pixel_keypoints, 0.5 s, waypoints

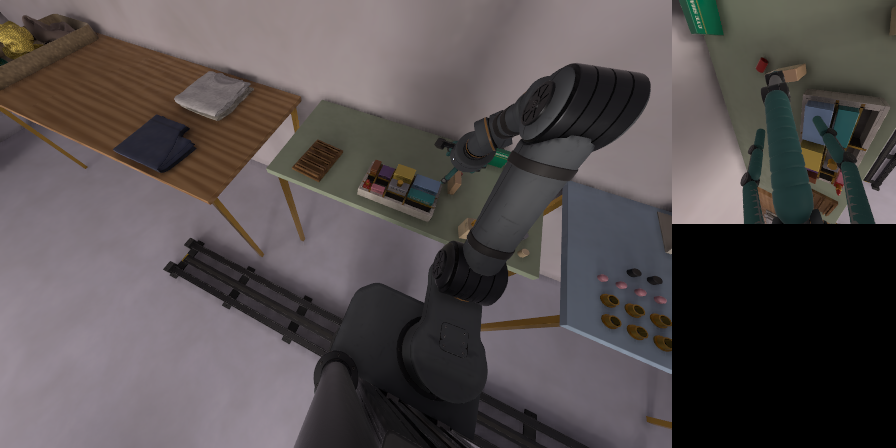R 421 -197 795, 22 3 97, 31 95 -10, 100. Base. Camera 753, 0 -46 -89

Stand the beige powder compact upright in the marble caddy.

R630393541602406543630435523 B500500500
